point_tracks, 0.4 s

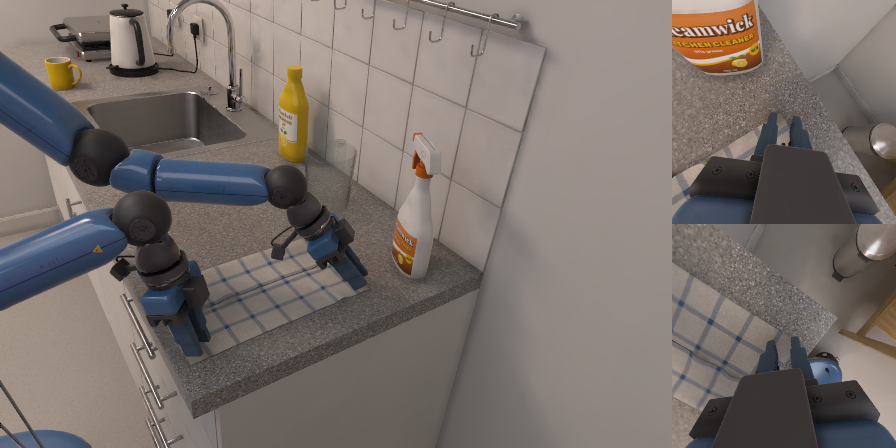R -218 183 806, 19 85 49, -19 52 -83, 21. L 41 99 969, 57 73 39, -10 52 -85, 20. Camera 631, 7 -84 -53
0: (168.2, 278.8, 0.748)
1: (200.3, 331.4, 0.824)
2: (189.5, 350.0, 0.789)
10: (319.7, 229.8, 0.922)
11: (356.4, 282.8, 0.952)
12: (357.7, 269.5, 0.986)

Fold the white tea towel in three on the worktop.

0: (170.8, 286.0, 0.754)
1: (202.8, 336.9, 0.831)
2: (191.4, 357.0, 0.794)
10: (324.0, 233.8, 0.925)
11: (356.0, 289.1, 0.956)
12: (357.6, 274.7, 0.993)
